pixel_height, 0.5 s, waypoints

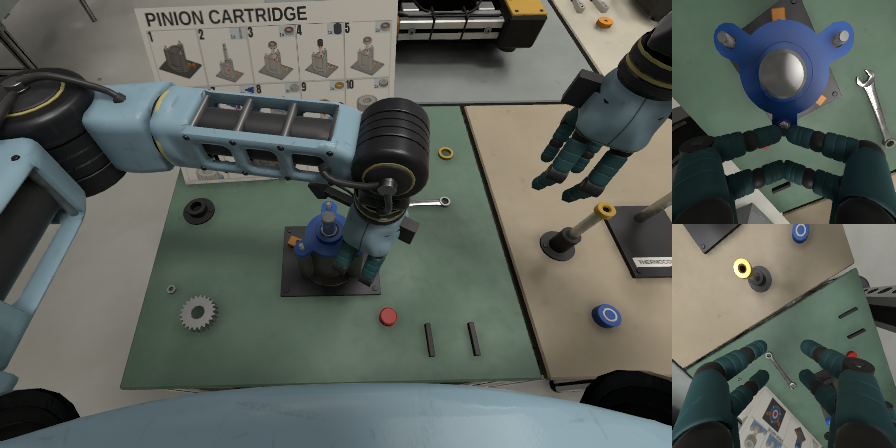R 284 326 260, -1 100 1, -49 0 -87, 34, tips 19 -25 131, 19 25 131, -19 25 131, -19 -25 131. L 47 440 200, -1 100 0, 50 0 87, 3, tips 19 9 109, 19 -10 109, -19 -5 106, -19 5 106. Base. Camera 543, 0 87 49, 100 0 0

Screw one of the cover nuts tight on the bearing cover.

R560171216500500500499t500500500i500500500m500500500r500500500 L357259102499617500497t500488490i500518484m500514487r500486487 B500500500
